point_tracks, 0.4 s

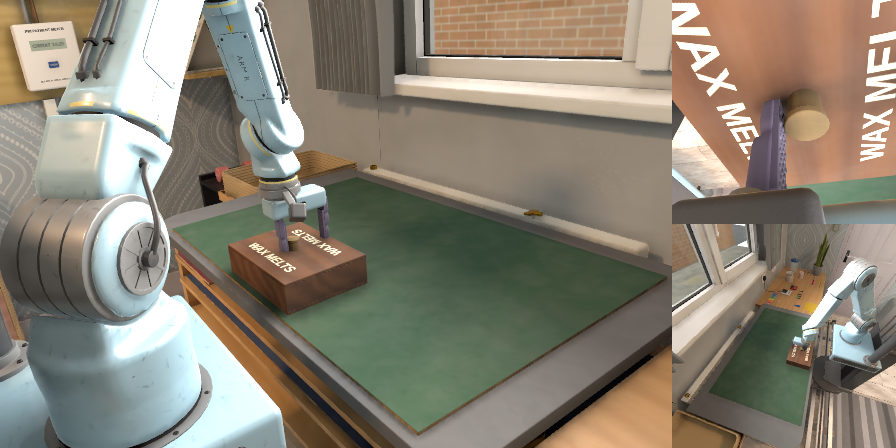R -85 33 911, 8 93 36, 82 -27 50, 72. Base. Camera 431, -8 -93 -37
0: (277.0, 175.2, 0.868)
1: (261.8, 250.1, 0.888)
2: (308.1, 234.8, 0.934)
base: (0.000, 0.000, 0.000)

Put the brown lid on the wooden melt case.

0: (275.9, 171.7, 0.866)
1: (260.7, 246.9, 0.886)
2: (307.2, 231.6, 0.933)
